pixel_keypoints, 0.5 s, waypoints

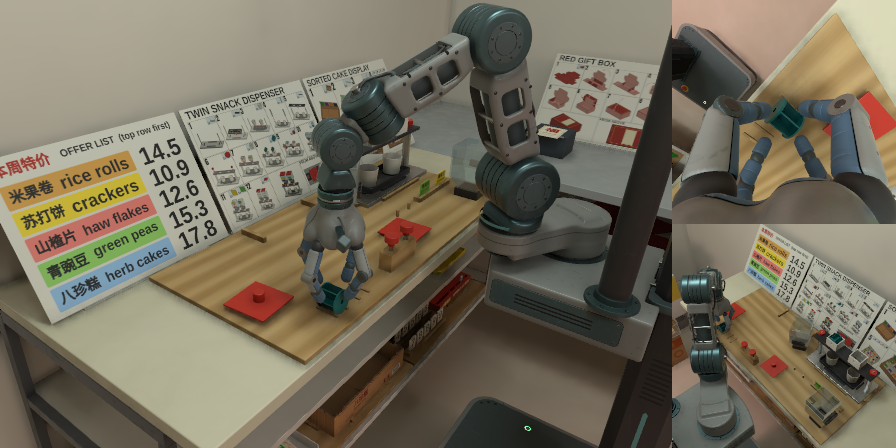R -5 106 985, -2 89 46, -80 -29 53, 51, tips 0 -35 158, 39 0 157, 0 35 158, -39 0 158. Base. Camera 607, 2 -89 -45

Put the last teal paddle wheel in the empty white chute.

R498502502508598506484583497t500509500i500500500m500492500r500500500 B500500500
